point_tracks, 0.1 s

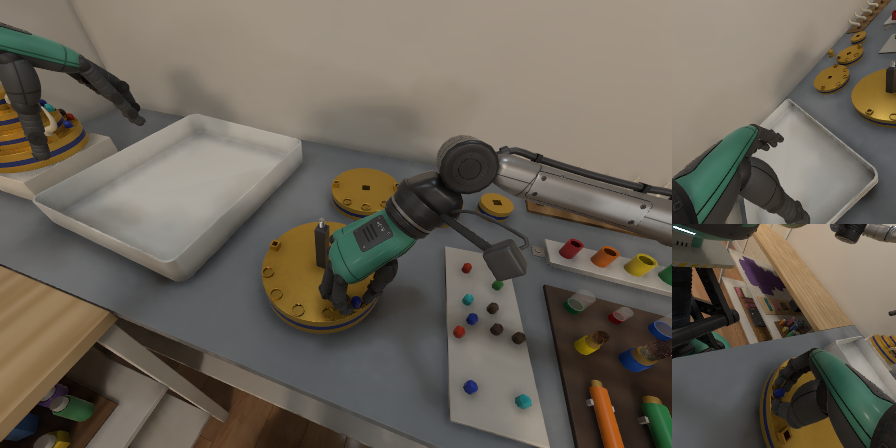R 30 104 384, -1 70 72, -96 19 -21, 16, tips 15 31 125, 24 63 125, 7 62 125, -10 43 56, -22 41 51. L -328 -124 369, -1 70 71, -57 58 -58, 96, tips 15 12 123, 21 -106 124, 4 -106 125, -13 -107 122, -28 -104 102. Base. Head -3 31. Camera 405, 1 -70 -72
0: (363.8, 242.3, 0.298)
1: (368.4, 294.5, 0.388)
2: (343.8, 301.0, 0.380)
3: (0.015, 0.031, 0.125)
4: (0.024, 0.063, 0.125)
5: (0.007, 0.062, 0.125)
6: (-0.010, 0.043, 0.056)
7: (-0.022, 0.041, 0.051)
10: (18.2, 21.7, 0.283)
11: (39.3, 149.4, 0.336)
12: (133.7, 115.5, 0.403)
13: (0.015, 0.012, 0.123)
14: (0.021, -0.106, 0.124)
15: (0.004, -0.106, 0.125)
16: (-0.013, -0.107, 0.122)
17: (-0.028, -0.104, 0.102)
base: (0.000, 0.000, 0.000)
head: (-0.052, 0.540)

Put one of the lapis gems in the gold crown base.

0: (364.0, 240.6, 0.296)
1: (368.6, 293.3, 0.386)
2: (343.8, 299.9, 0.379)
3: (0.015, 0.032, 0.124)
5: (0.007, 0.063, 0.125)
6: (-0.010, 0.042, 0.058)
7: (-0.021, 0.039, 0.053)
10: (18.1, 21.6, 0.283)
11: (39.3, 149.3, 0.336)
12: (133.7, 115.4, 0.403)
